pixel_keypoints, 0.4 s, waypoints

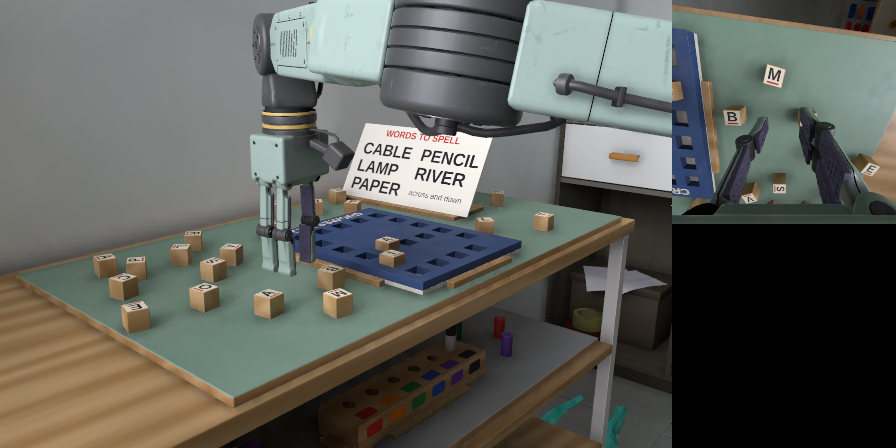R -52 35 830, 1 96 27, -61 22 -76, 40. Base. Camera 335, -1 -96 -27

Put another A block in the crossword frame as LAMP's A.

R428414475448552476414572474
